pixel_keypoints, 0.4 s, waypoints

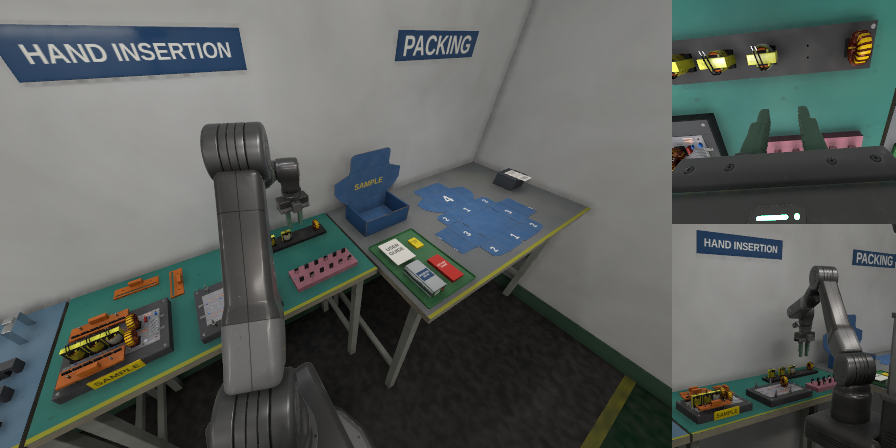R -158 -4 921, -1 79 62, 86 -31 41, 32. Base. Camera 701, 0 -78 -62

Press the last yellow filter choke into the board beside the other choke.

R476448613472486606483481603 B500500500
